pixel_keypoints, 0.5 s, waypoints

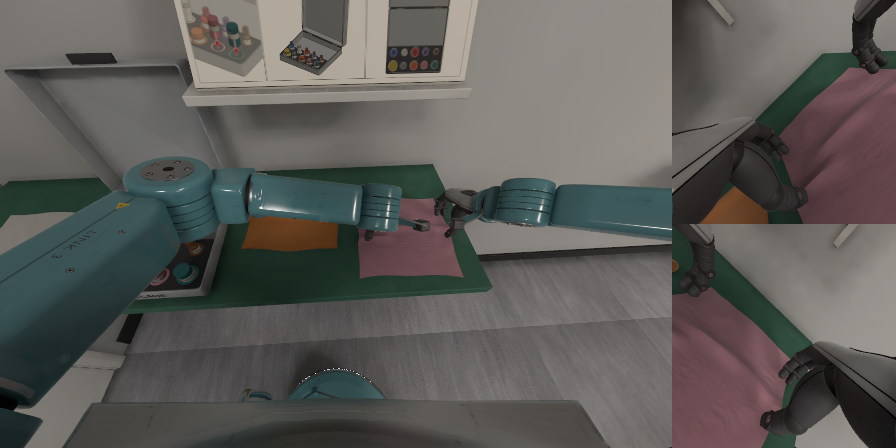R 276 -5 571, 0 58 82, -4 -82 58, 52, tips 15 13 125, 21 81 125, 4 81 126. L 76 2 566, 0 58 82, 4 82 -58, 53, tips 15 -13 124, 21 -81 125, 4 -81 125. Base. Camera 490, 0 -59 -81

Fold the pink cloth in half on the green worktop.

R627454510610518511602487503t500503500i500497500m500496499 L537463491532528495528495488t500498500i500503500m500503500 B500501500
